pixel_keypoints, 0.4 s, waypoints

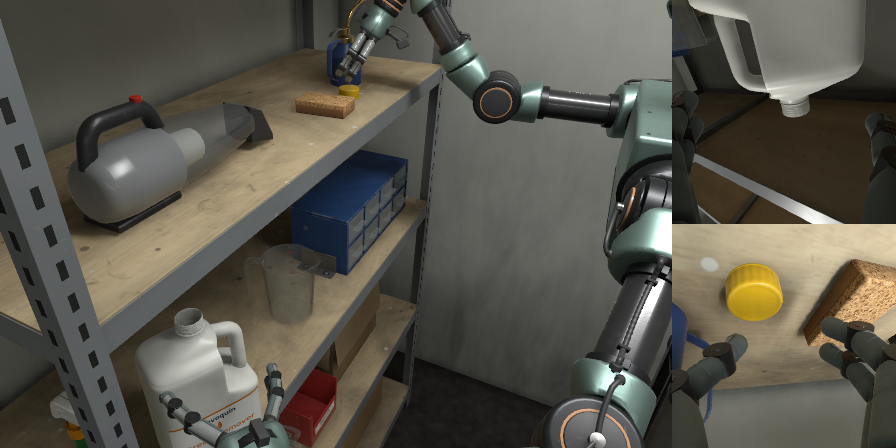R 21 -332 1127, -54 77 34, -4 38 -92, 57, tips 0 -38 145, 12 37 146, -12 36 147. L -156 230 720, -49 -44 75, -85 5 -53, 126, tips 0 75 145, 12 -74 146, -12 -74 146. Camera 1741, 0 -85 -52

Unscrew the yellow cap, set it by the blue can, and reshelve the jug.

R574217514528273489538278483t500500500i500500500m500500500 L425835469343741481446724478t500500500i500500500m500501500
